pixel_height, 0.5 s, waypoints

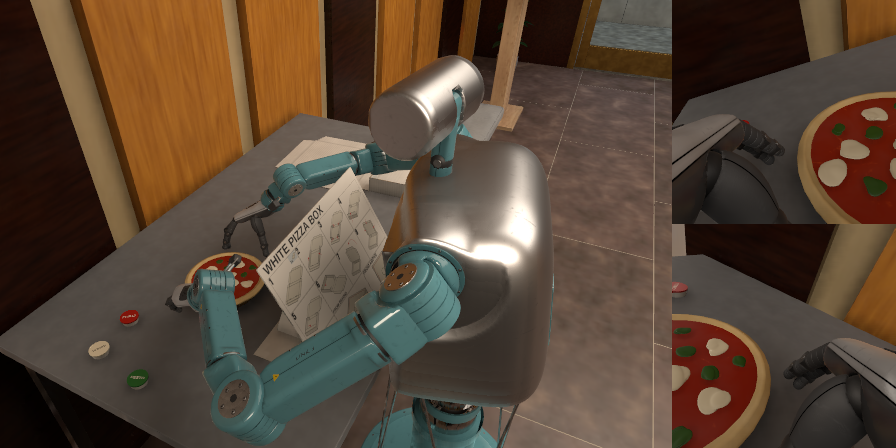R -253 843 1048, -11 92 -39, -94 3 33, 96, tips 15 -12 123, 22 106 124, 4 106 126. L -321 843 829, 12 91 39, 97 -2 -25, 96, tips 16 12 123, 21 -105 125, 4 -106 125. Base. Camera 885, -1 59 81, 100 2 0

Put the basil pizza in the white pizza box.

R242259023499501501500t500501500i500500501m500500500 L209306023500500499500t500500500i500499499m500500500 B500500500
